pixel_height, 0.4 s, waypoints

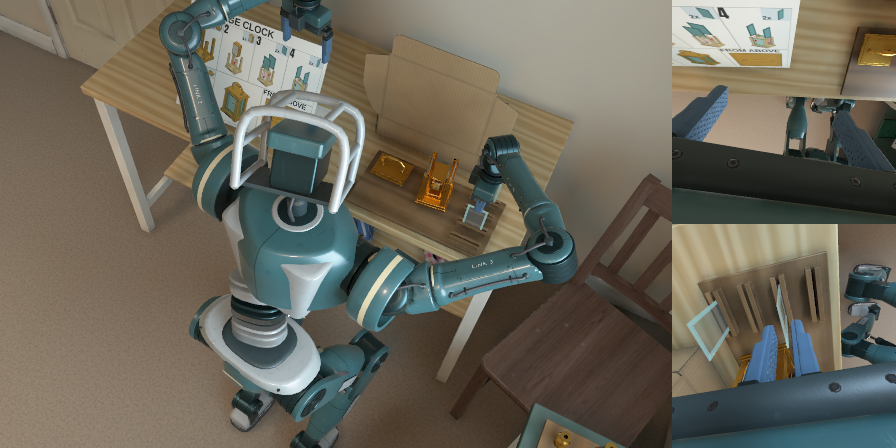R 407 1272 936, 1 100 2, -46 3 -89, 16. L -27 1054 1232, 0 100 0, 79 0 -62, 110. Base. Camera 1401, 3 83 56, 100 -4 0

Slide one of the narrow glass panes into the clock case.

R478208106501501500500 L305045347 B500500500
